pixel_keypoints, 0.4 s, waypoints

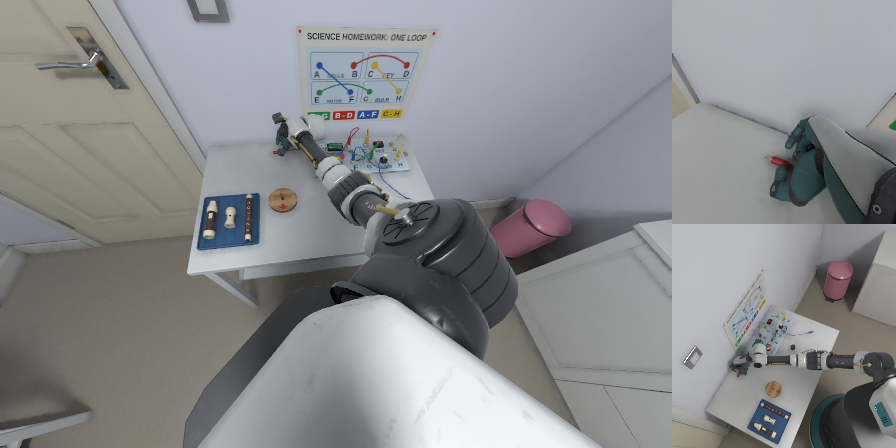R -224 -287 859, -57 52 63, -25 -85 47, 16, tips 17 25 106, 17 69 108, 7 43 74, -10 40 66, -22 39 60. Base. Head -52 57. Camera 639, 7 -50 -87

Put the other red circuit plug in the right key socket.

R455355514442394517442387510t501505500i501495500m500500499r500500499l500500500 B500500500 E501500
